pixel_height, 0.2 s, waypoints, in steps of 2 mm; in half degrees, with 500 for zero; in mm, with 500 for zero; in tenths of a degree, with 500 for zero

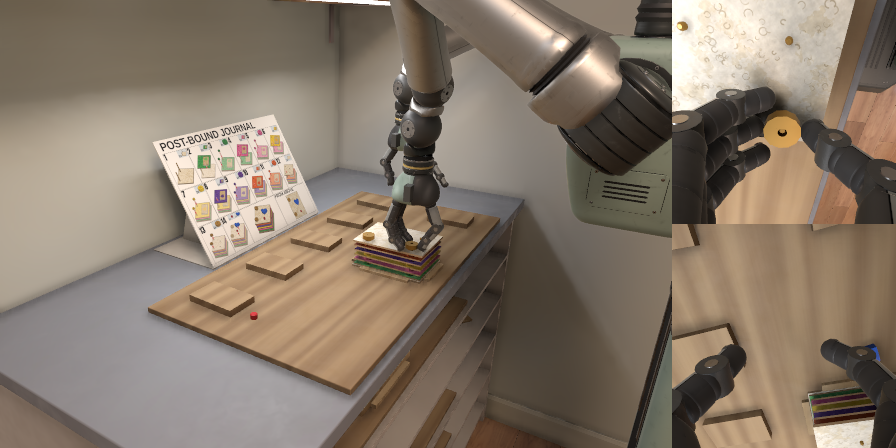R 175 381 1250, 0 100 0, 78 0 -62, 52, tips 0 -36 145, 23 103 129, 0 34 147, -23 103 129. L 160 418 962, 0 100 0, 88 0 -47, 25, tips 0 21 145, 23 -15 146, 0 -22 147, -23 -16 146. Base. Camera 1373, 0 37 93, 100 -1 0

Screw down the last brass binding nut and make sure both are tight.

R402181496500500500499t500500500i500500500m500500500r500500500 L411240478500450500508t500504500i500494501m500496500r500494501 B500500500
